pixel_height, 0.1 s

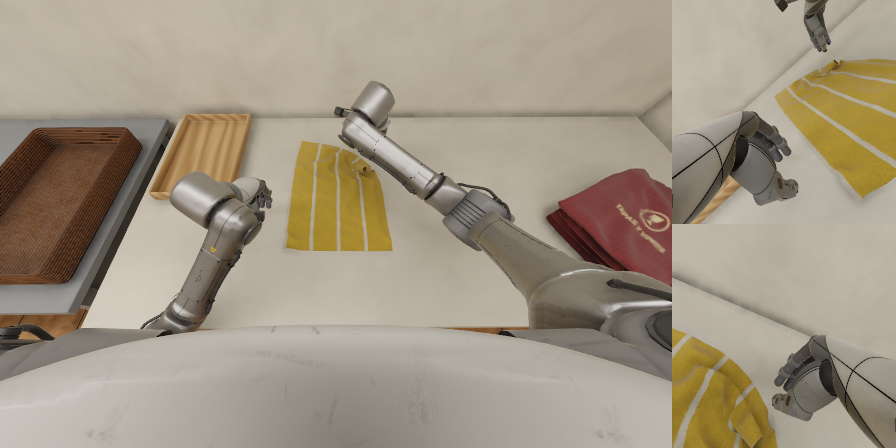R 108 553 601, -2 100 -6, 38 6 92, 11, tips 16 38 134, 25 64 135, 6 66 135, -11 64 132. L -196 541 342, -1 100 0, -14 -1 -99, 35, tips 14 -25 135, 25 -77 136, 6 -76 135, -11 -77 132. Base. Head 0 60. Camera 629, 0 87 49, 100 0 0

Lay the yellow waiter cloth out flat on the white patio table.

R365146071499512500495t500500501i500499500m500498500r500500500 L261211088500500500501t500500500i500500500m500499500r500500500 B500500500 E500500
